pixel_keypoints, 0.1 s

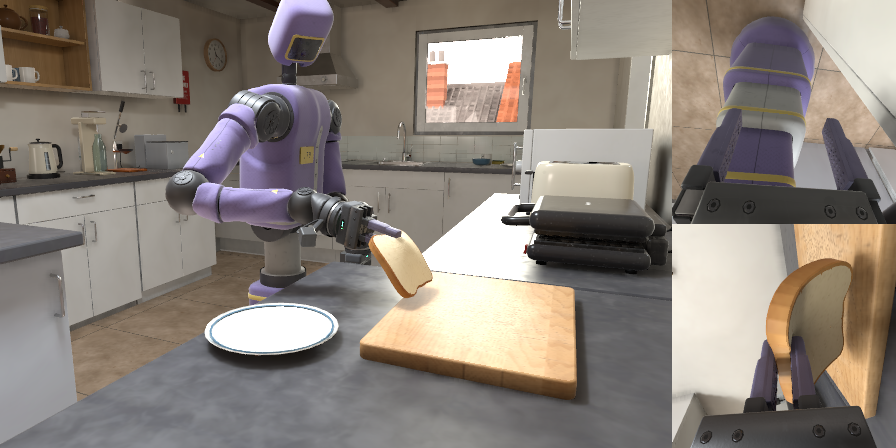R 89 23 794, 80 31 -51, -17 94 30, 10. L 52 155 1173, 0 98 19, -42 17 -89, 68. Camera 708, 0 -98 -18

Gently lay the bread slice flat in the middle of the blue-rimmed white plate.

R482488485540512478537534476 L521522500514604500528588500
